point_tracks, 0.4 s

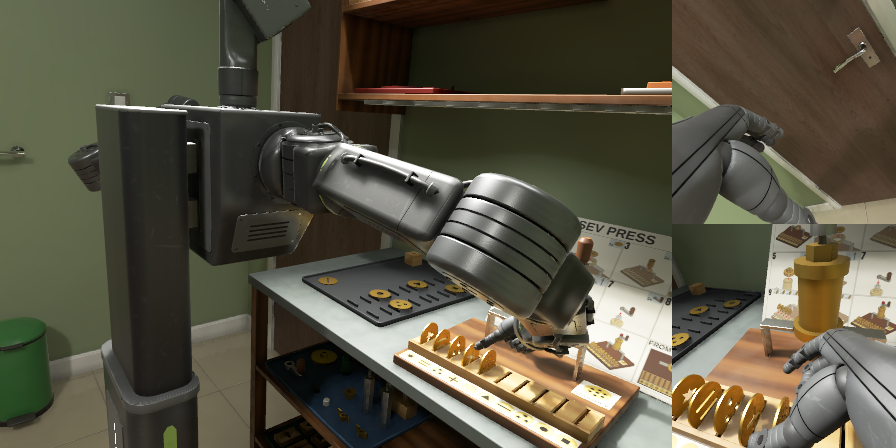R 272 199 777, -50 54 68, 76 -12 64, 42, tips 13 1 104, 13 76 105, 6 36 62, -8 34 53, -18 33 49. L -345 -214 1391, 11 85 52, -46 51 -73, 81, tips 13 10 103, 18 -89 104, 3 -90 105, -11 -90 102, -24 -88 86. Base. Camera 1304, 6 -97 -24
0: (548.6, 309.3, 0.695)
1: (482.2, 343.1, 0.757)
2: (501.2, 333.0, 0.797)
3: (0.013, 0.001, 0.104)
4: (0.013, 0.076, 0.105)
5: (0.006, 0.036, 0.062)
6: (-0.008, 0.034, 0.053)
7: (-0.018, 0.033, 0.049)
10: (214.2, 116.4, 1.328)
11: (213.1, 160.5, 1.354)
12: (233.8, 147.7, 1.427)
13: (0.013, 0.010, 0.103)
14: (0.018, -0.089, 0.104)
15: (0.003, -0.090, 0.105)
16: (-0.011, -0.090, 0.102)
17: (-0.024, -0.088, 0.086)
base: (0.000, 0.000, 0.000)

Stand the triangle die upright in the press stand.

0: (535.6, 300.8, 0.711)
1: (473.5, 338.8, 0.767)
2: (491.0, 328.3, 0.809)
3: (0.013, 0.002, 0.104)
4: (0.013, 0.077, 0.105)
6: (-0.008, 0.034, 0.055)
7: (-0.018, 0.033, 0.050)
10: (214.2, 116.4, 1.328)
11: (213.0, 160.5, 1.354)
12: (233.8, 147.7, 1.427)
